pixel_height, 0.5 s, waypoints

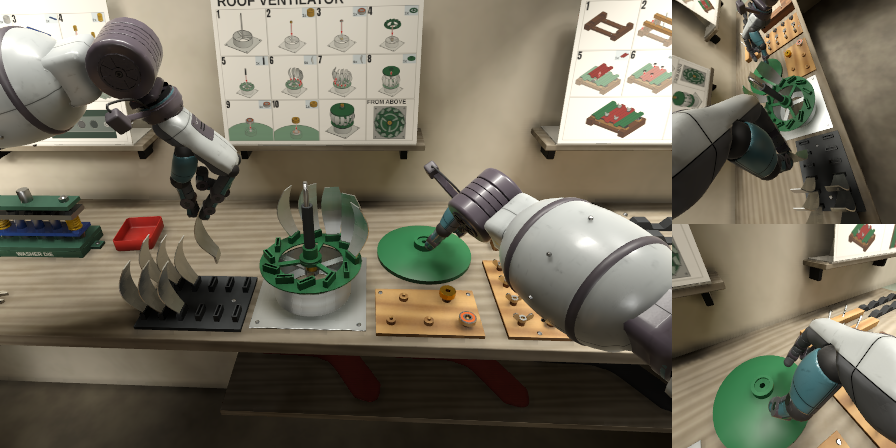R 206 506 723, -35 84 41, 75 0 66, 38, tips 21 18 153, 22 98 154, 8 54 93. L -235 370 621, -32 94 8, -92 -29 -26, 0, tips 22 -47 153, 26 -64 155, 9 -54 82. Base. Camera 574, -2 55 84, 100 3 0

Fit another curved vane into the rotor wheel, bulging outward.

R444233069500500500501t501501500i500499500m500501499 L239192204515494477501t501491497i501510497m500499497 B500500500
